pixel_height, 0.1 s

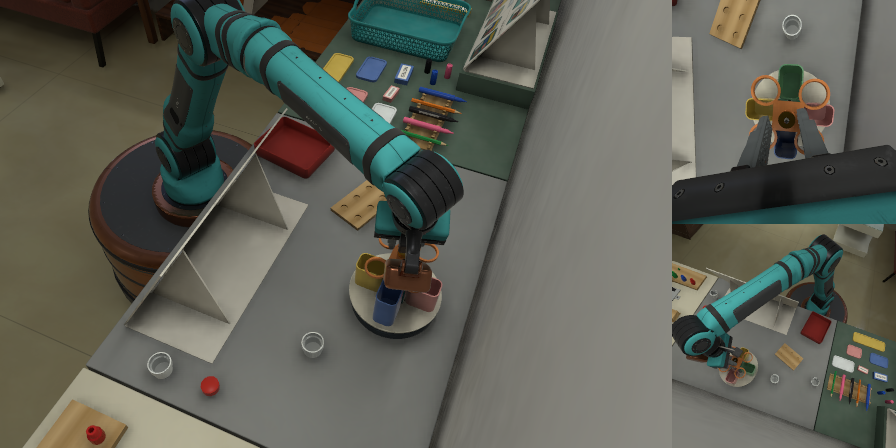R 139 739 560, 4 95 32, 99 0 -12, 32. Base. Camera 932, 2 78 63, 100 -3 0

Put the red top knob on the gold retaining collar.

R390245208492480499515 B500500500
